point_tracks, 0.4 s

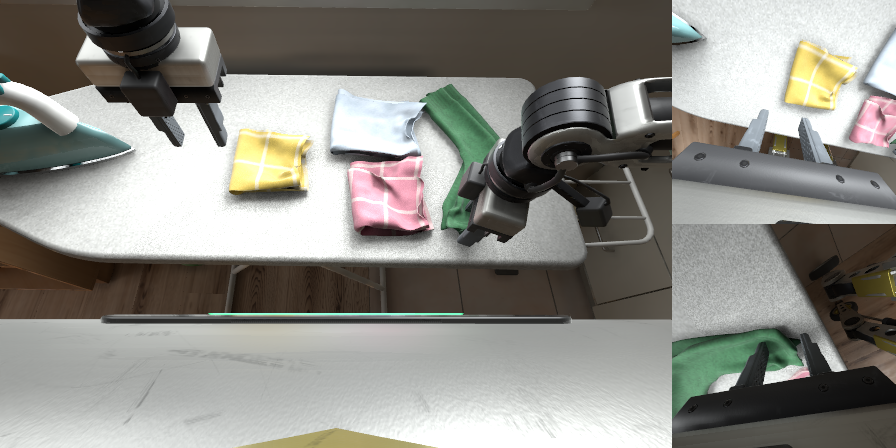R 199 -2 471, 0 40 91, -36 85 -38, 45. L -169 -110 392, 0 41 91, 100 0 0, 43. Base. Head 0 66. Camera 1325, 0 -41 -91
0: (511.1, 178.2, 0.362)
1: (474.4, 203.3, 0.484)
2: (465.3, 241.0, 0.459)
10: (143.6, 42.7, 0.282)
11: (222.6, 133.4, 0.392)
12: (170.8, 133.3, 0.392)
base: (0.000, 0.000, 0.000)
head: (0.000, 1.150)

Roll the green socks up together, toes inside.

0: (510.1, 178.6, 0.364)
1: (473.7, 204.0, 0.486)
2: (464.8, 241.4, 0.461)
10: (144.1, 42.3, 0.283)
11: (222.8, 133.1, 0.392)
12: (171.1, 133.0, 0.392)
